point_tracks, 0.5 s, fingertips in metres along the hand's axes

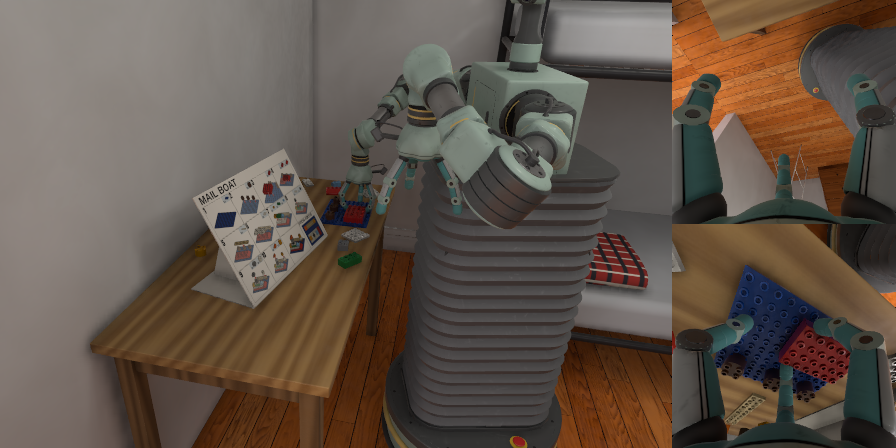R 77 -69 1681, -2 89 46, -20 44 -88, 74, tips 0 -47 147, 36 25 146, -36 25 146. L 155 -48 938, -2 90 44, -2 -44 90, 142, tips 0 82 147, 71 -41 147, -71 -41 147. Base. Camera 714, 2 -90 -44
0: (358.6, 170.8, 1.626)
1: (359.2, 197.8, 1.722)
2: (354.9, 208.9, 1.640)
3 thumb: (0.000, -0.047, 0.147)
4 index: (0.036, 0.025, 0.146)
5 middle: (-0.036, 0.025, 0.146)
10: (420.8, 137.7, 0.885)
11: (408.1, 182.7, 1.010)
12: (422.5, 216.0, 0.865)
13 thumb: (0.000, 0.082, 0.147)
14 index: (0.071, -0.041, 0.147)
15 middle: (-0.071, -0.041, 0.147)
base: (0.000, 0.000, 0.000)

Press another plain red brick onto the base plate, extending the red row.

0: (358.8, 170.1, 1.628)
1: (359.4, 196.9, 1.725)
2: (355.2, 208.1, 1.643)
3 thumb: (0.000, -0.056, 0.146)
4 index: (0.014, 0.033, 0.142)
5 middle: (-0.013, 0.033, 0.140)
10: (421.1, 137.6, 0.884)
11: (408.4, 182.5, 1.010)
12: (422.7, 215.9, 0.865)
